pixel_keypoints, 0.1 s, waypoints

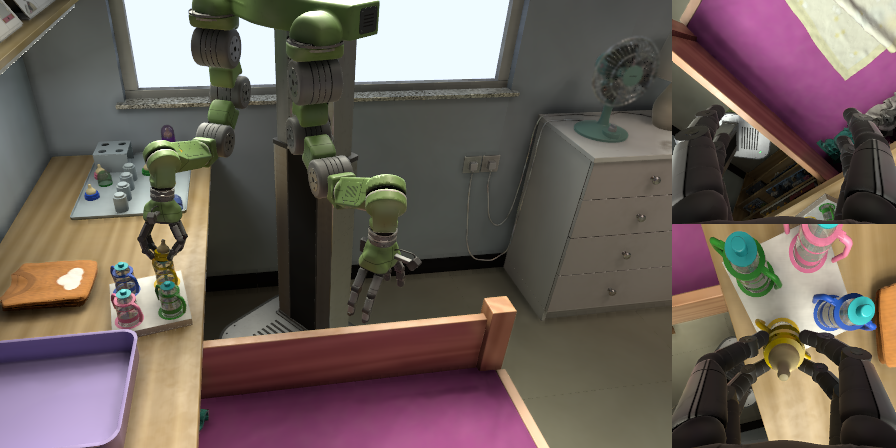R -456 75 1439, -9 94 33, -100 -9 -1, 31, tips 19 -23 146, 18 24 146, -18 23 146, -18 -23 146. L 91 158 1206, -3 84 54, -58 43 -69, 126, tips 18 74 147, 18 -74 147, -18 -74 147, -18 74 147. Base. Camera 977, 3 -84 -54

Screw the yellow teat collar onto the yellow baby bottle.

R321485485333545498320545498t500507498i501490497m501492498r501509498 L544539500522631500556580500 B500500500
